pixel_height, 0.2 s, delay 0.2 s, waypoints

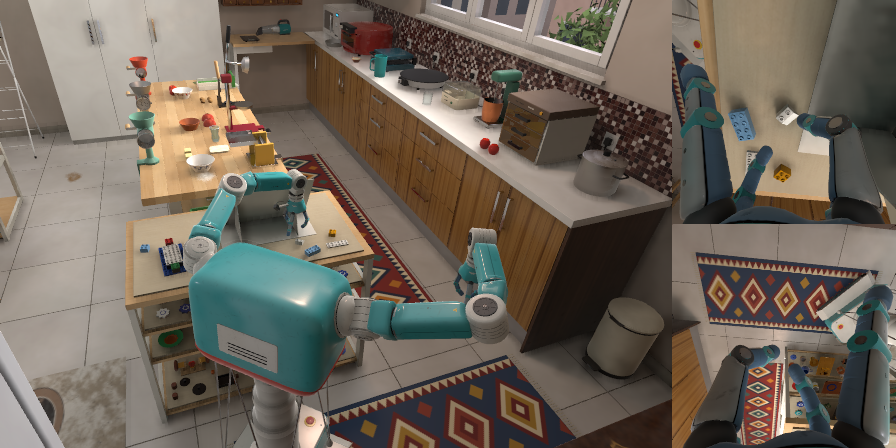R 456 972 1062, 0 100 1, -94 0 33, 18, tips 0 -16 123, 95 0 110, 0 16 123, -96 0 108. L -130 1081 1584, -1 100 0, -96 -1 27, 43, tips 0 28 123, 93 0 112, 0 -28 123, -96 0 109. Base. Camera 1202, 2 56 83, 100 -4 0

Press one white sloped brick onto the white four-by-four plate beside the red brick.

R466293229500500500501t500499499i502500498m500499499r500500500 L297232067501500500501t500500500i503500497m500500500r500500499 B499500500
